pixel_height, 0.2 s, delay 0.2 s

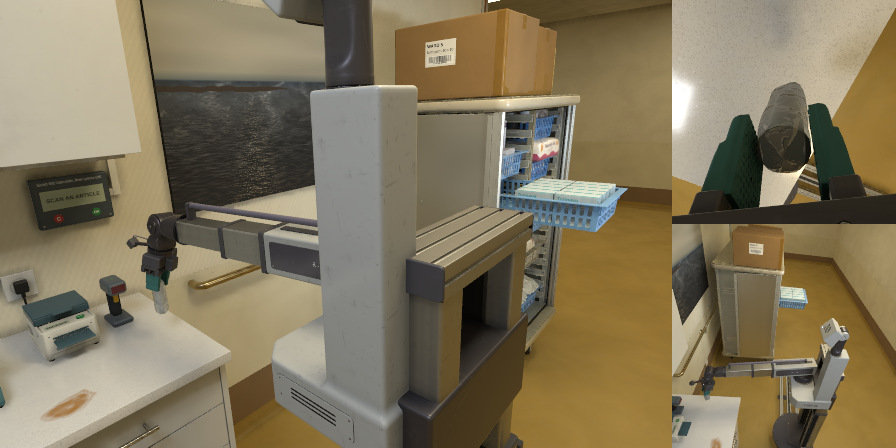R -542 470 1107, -27 96 5, 16 0 99, 33. Base. Camera 641, -1 27 96, 100 4 0

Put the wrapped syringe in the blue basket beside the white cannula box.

R154267220500500500497
